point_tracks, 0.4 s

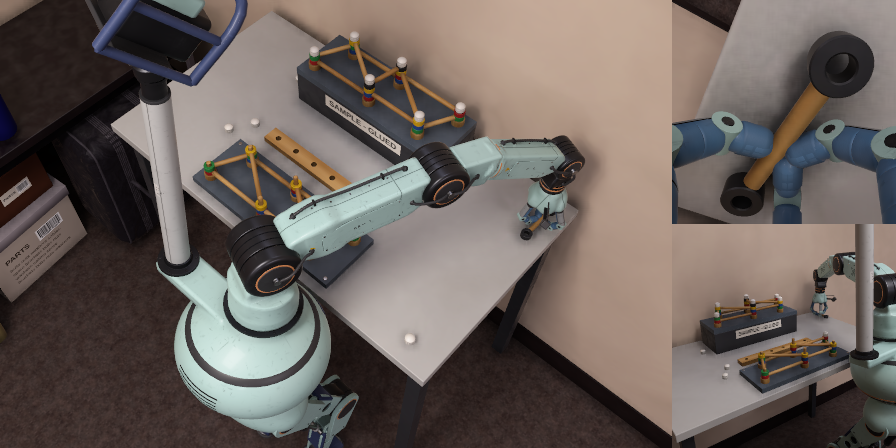R 500 -7 1883, 0 56 83, -72 -58 39, 6, tips 0 -15 131, 6 6 129, -6 6 130. Base. Camera 1576, -1 -55 -83
0: (548.0, 191.7, 1.783)
1: (541.2, 223.3, 1.878)
2: (532.7, 217.4, 1.888)
3: (0.000, -0.015, 0.131)
4: (0.006, 0.006, 0.129)
5: (-0.006, 0.006, 0.130)
base: (0.000, 0.000, 0.000)

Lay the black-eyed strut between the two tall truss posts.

0: (539.3, 179.6, 1.747)
1: (532.6, 212.3, 1.842)
2: (524.4, 206.5, 1.851)
3: (0.000, 0.002, 0.119)
4: (-0.012, -0.007, 0.110)
5: (0.013, -0.008, 0.110)
